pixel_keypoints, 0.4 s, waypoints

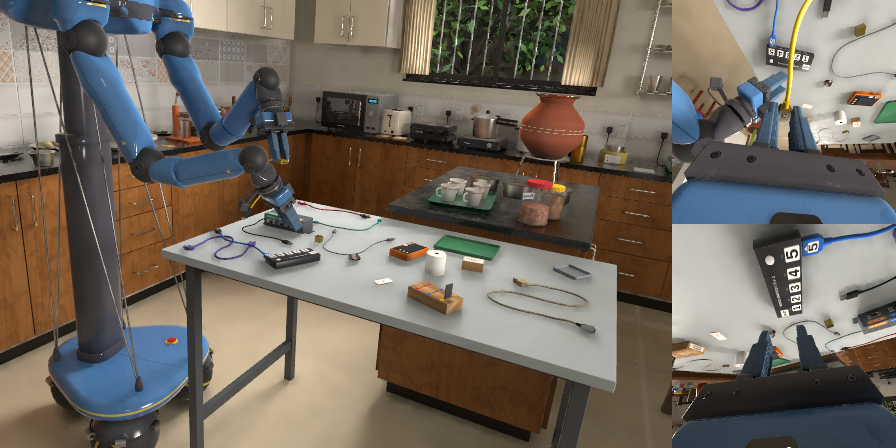R -120 -3 1430, 40 72 57, -59 -28 76, 36. L -156 -191 1454, 18 98 -6, 81 -12 57, 19. Base. Camera 556, 6 -95 -30

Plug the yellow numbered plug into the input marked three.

R435448498460501498450493498 L436336498446398494440397502 B500499500
